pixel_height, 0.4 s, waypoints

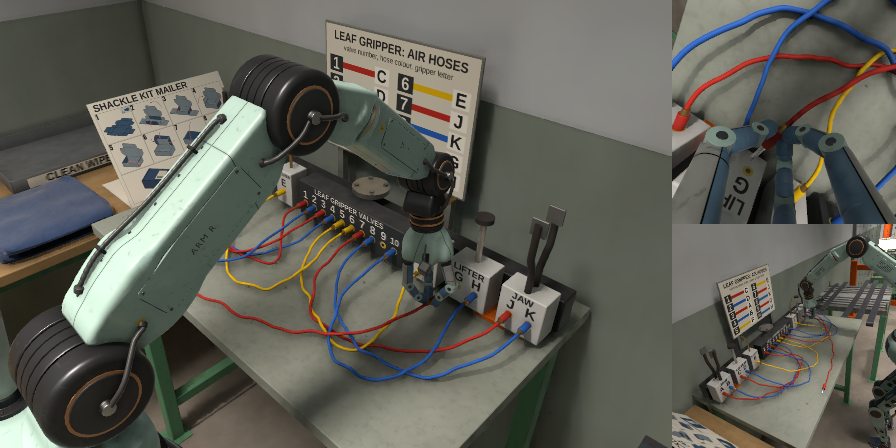R 171 677 791, 9 99 -12, -75 15 64, 5, tips 0 -17 146, 3 5 144, -8 5 143. Base. Camera 752, 0 54 84, 100 0 0

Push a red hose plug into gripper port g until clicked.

R435294058500492498496t500516492i483488487m515491490 B500500500
